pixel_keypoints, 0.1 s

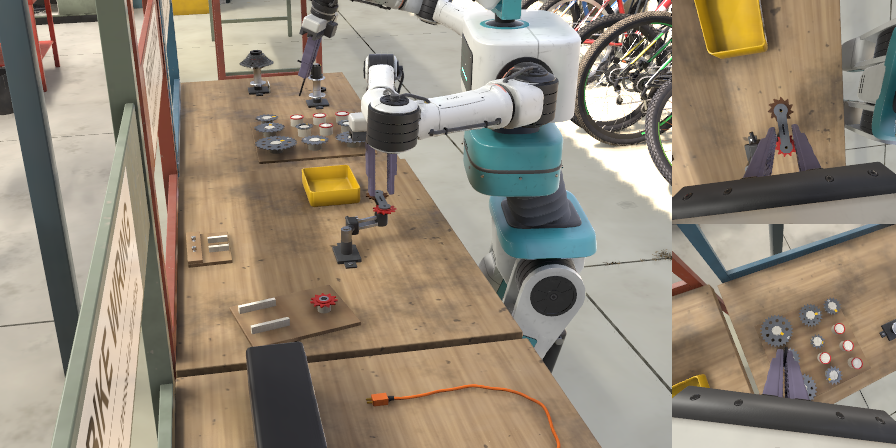R -84 -407 2263, -29 80 53, 38 -41 83, 4. L 96 -76 1800, 2 91 42, 99 -9 14, 29. Base. Camera 799, -2 -91 -42

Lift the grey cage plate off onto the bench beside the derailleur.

R480212500467273501469272499 L543369501555447501532450501
